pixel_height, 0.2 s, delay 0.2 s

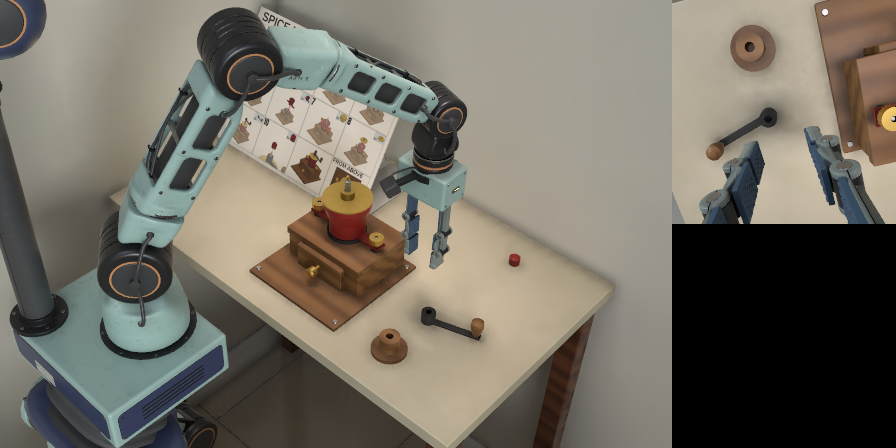R 152 1083 1180, -1 100 -1, -74 0 67, 42. Base. Camera 1240, 0 66 75, 100 0 0

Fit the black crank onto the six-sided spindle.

R430287082500499499500
